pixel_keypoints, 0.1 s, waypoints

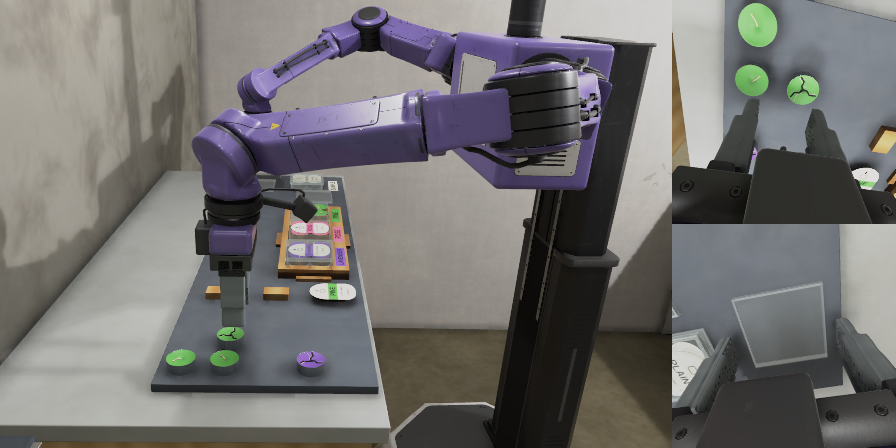R -197 -131 1454, -4 93 35, -100 -3 -4, 94. L -130 106 750, -4 93 36, -5 -37 93, 46. Base. Camera 454, 4 -93 -36

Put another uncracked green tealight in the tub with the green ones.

R421351500444422501399420500 L388535463394645465387688462 B500500500
